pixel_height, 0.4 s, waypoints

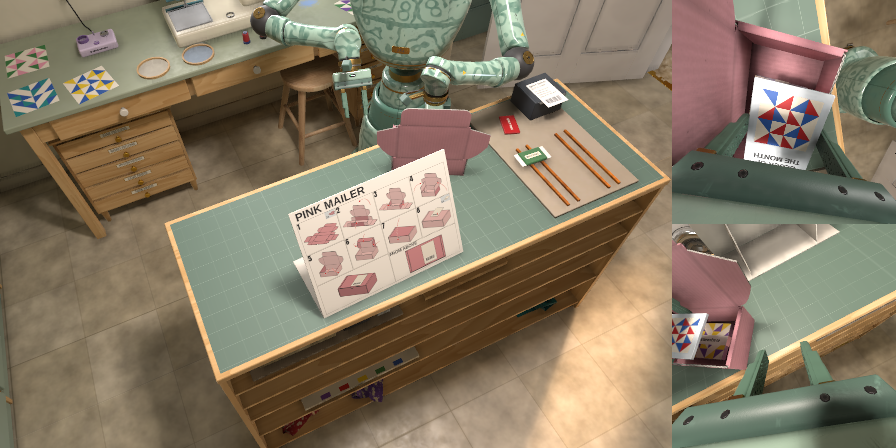R 16 1090 1200, 11 74 -66, -99 1 -15, 45. L 235 1117 1142, 1 100 0, 9 0 100, 89. Base. Camera 1220, -3 81 59, 100 4 0

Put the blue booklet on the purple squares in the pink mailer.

R355111131 L428142064500500500496 B500500500
